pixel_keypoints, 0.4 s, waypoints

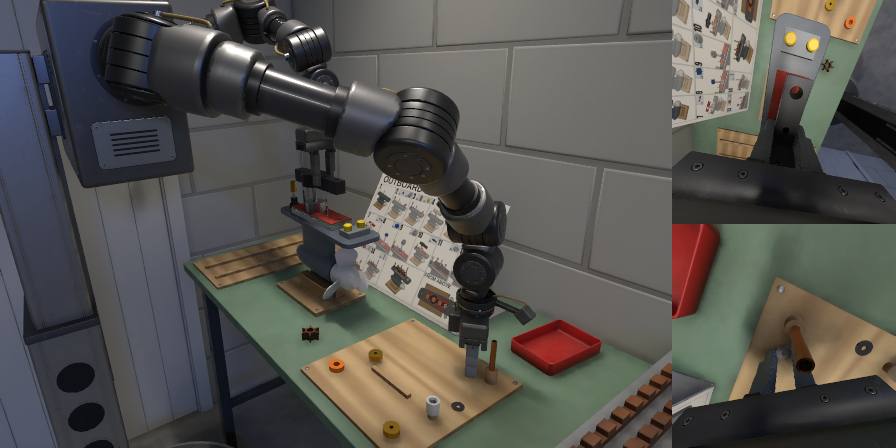R 255 267 857, 4 94 33, -31 33 -89, 21. L -29 -104 1057, 3 94 33, -82 22 -53, 26. Base. Camera 560, -3 -94 -34

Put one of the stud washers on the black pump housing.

R637626500634702496633717505 L484361503480441506493437501 B500500500
